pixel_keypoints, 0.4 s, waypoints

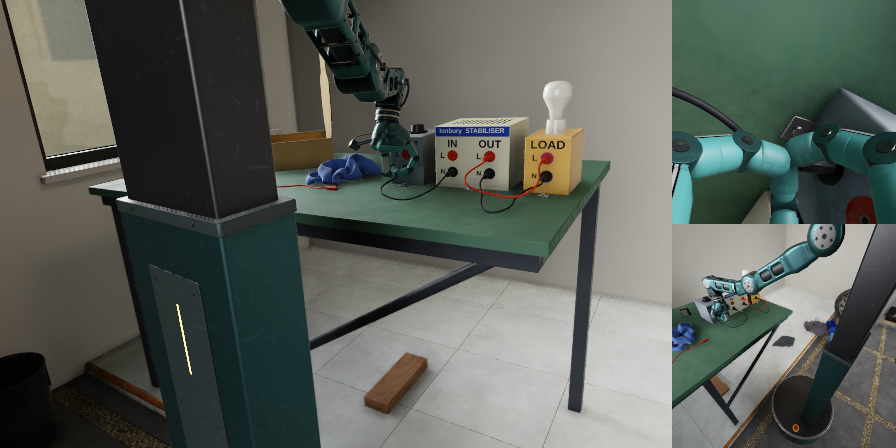R 169 -129 1280, 30 77 57, 50 -63 59, 0, tips 0 -5 133, 8 5 139, -8 5 139. Base. Camera 305, -8 -95 -30

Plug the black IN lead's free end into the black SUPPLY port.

R552367501561429501565420504t500507495i477487480m523487479 B501500499
